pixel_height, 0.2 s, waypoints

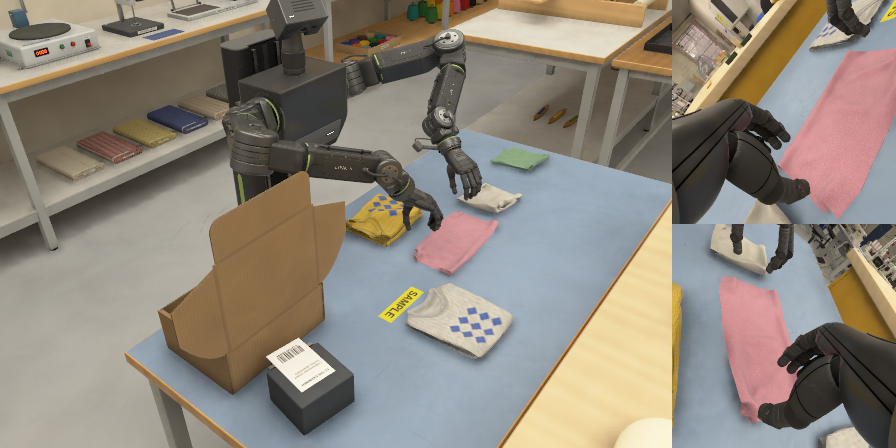R 173 796 1206, 0 100 0, 98 0 21, 43, tips 13 11 104, 17 67 105, 3 68 105, -10 68 102, -23 70 92. L 302 801 1361, 12 98 -17, -43 21 88, 43, tips 13 -11 104, 18 -67 105, 4 -68 105, -11 -68 102, -23 -69 92. Base. Camera 882, -2 55 84, 100 4 0

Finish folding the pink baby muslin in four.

R422223084500480500500t500500500i500500500m500499500r500500500l500500500 L472197081507534502501t500500500i500500500m500500500r500500500l500500500 B500499500
